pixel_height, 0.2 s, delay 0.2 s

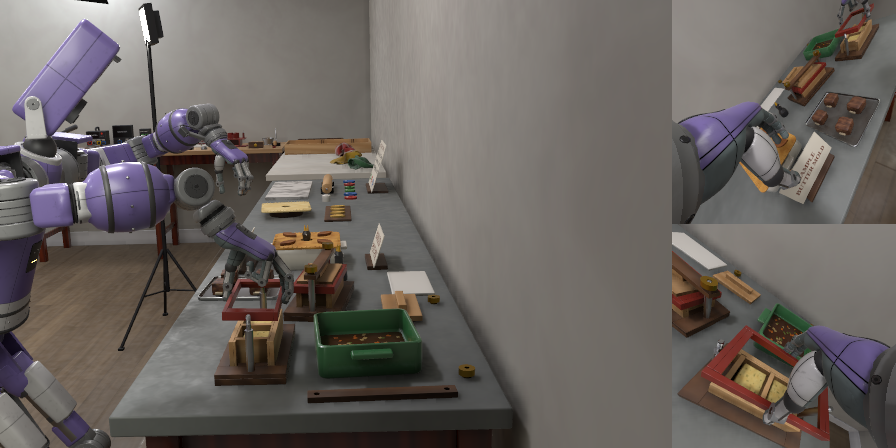R -154 370 1177, -3 100 0, 100 3 -2, 89, tips 14 -5 124, 24 99 125, 7 100 126, -10 42 56. L -289 272 1817, -1 100 -1, -85 0 52, 54, tips 15 -12 125, 24 -81 125, 7 -81 125, -10 -40 66. Base. Camera 490, -1 20 98, 100 3 0

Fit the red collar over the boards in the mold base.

R257308094502500504485t501517502i500489501m500494500r500500500 L231189218500500500501t500501500m500500500r500500500
